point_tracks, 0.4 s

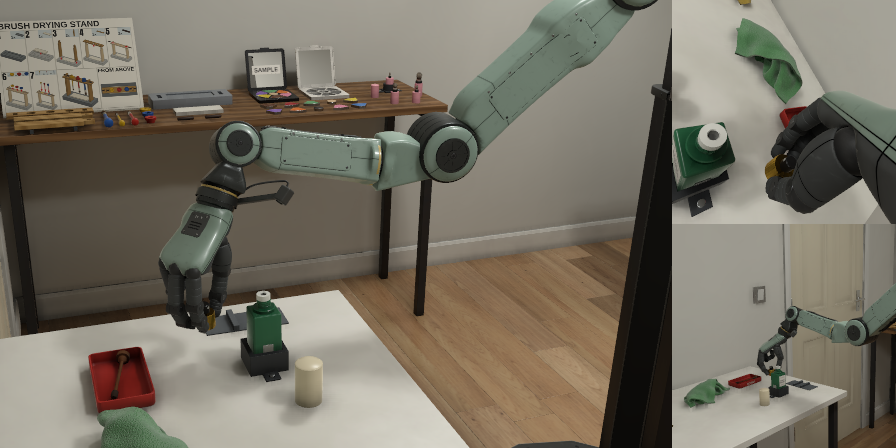R -200 137 1295, 0 91 42, -50 36 -79, 22, tips 20 34 148, 31 76 150, 8 76 150, -13 52 67. Camera 685, 2 -93 -37
0: (198.5, 242.4, 1.245)
1: (212.4, 307.1, 1.311)
2: (195.1, 319.4, 1.278)
3: (0.020, 0.034, 0.148)
4: (0.031, 0.076, 0.150)
5: (0.008, 0.076, 0.150)
6: (-0.013, 0.052, 0.067)

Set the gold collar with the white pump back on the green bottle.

0: (211.9, 215.6, 1.219)
1: (219.8, 282.5, 1.285)
2: (216.1, 291.8, 1.262)
3: (0.021, 0.046, 0.145)
4: (0.030, 0.070, 0.148)
5: (0.008, 0.070, 0.147)
6: (-0.013, 0.052, 0.068)
